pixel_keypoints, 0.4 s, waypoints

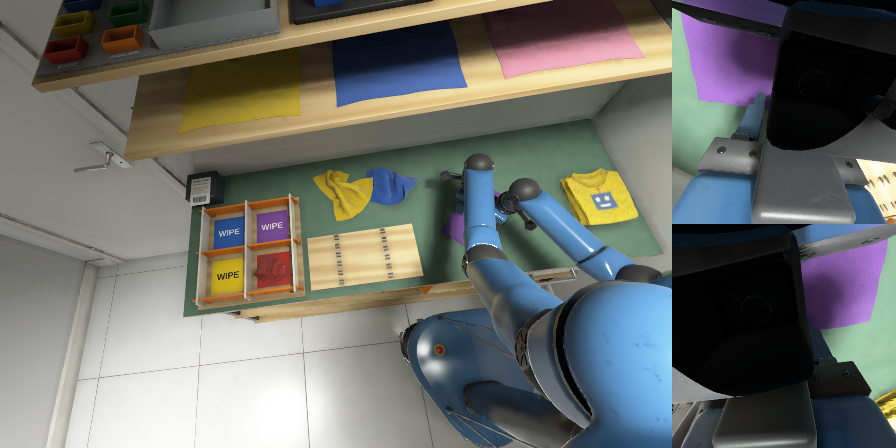R 520 -18 1051, 3 32 95, 63 -74 23, 52. L 451 -68 1079, 19 43 88, -63 74 -23, 52. Base. Camera 1044, -11 -38 -92

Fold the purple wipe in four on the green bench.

R666473508644503507655480507 L633445508621484508632461508 B500500500
